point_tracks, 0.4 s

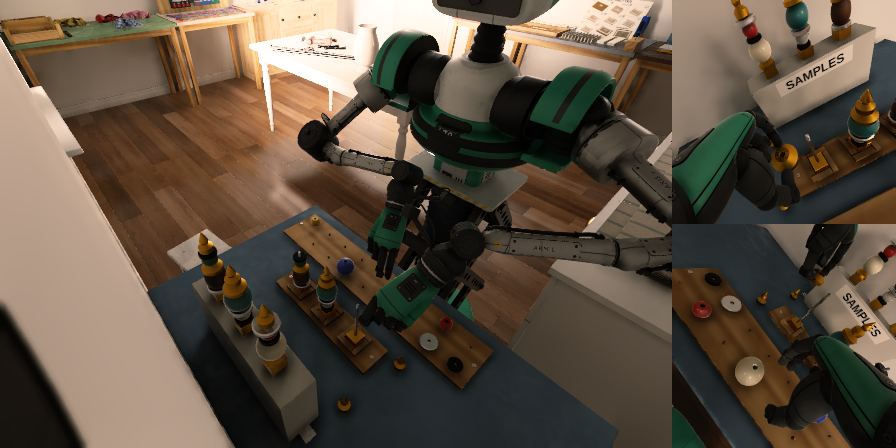R 132 97 841, 0 75 66, -44 59 -68, 56, tips 15 11 124, 24 83 126, 6 83 125, -10 40 66, -22 40 59. L 83 173 658, -19 60 77, 78 -39 50, 19, tips 17 -23 107, 17 -71 108, 7 -45 63, -10 -43 56, -22 -41 51. Base. Camera 702, 1 -76 -66
0: (394.4, 225.9, 0.762)
1: (393.8, 252.5, 0.866)
2: (383.5, 273.3, 0.815)
3: (0.015, 0.011, 0.124)
4: (0.024, 0.083, 0.126)
5: (0.006, 0.083, 0.125)
6: (-0.010, 0.040, 0.066)
7: (-0.022, 0.040, 0.059)
10: (399.6, 284.0, 0.565)
11: (385.6, 307.8, 0.668)
12: (370.9, 318.5, 0.649)
13: (0.017, -0.023, 0.107)
14: (0.017, -0.071, 0.108)
15: (0.007, -0.045, 0.063)
16: (-0.010, -0.043, 0.056)
17: (-0.022, -0.041, 0.051)
base: (0.000, 0.000, 0.000)

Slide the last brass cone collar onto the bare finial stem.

0: (394.6, 225.8, 0.762)
1: (394.1, 252.3, 0.867)
2: (383.6, 273.4, 0.814)
3: (0.015, 0.010, 0.124)
5: (0.006, 0.082, 0.125)
7: (-0.021, 0.040, 0.059)
10: (386.7, 279.7, 0.561)
11: (371.3, 307.0, 0.659)
12: (362.2, 313.9, 0.646)
13: (0.018, -0.032, 0.104)
14: (0.018, -0.063, 0.105)
15: (0.007, -0.045, 0.062)
17: (-0.021, -0.041, 0.051)
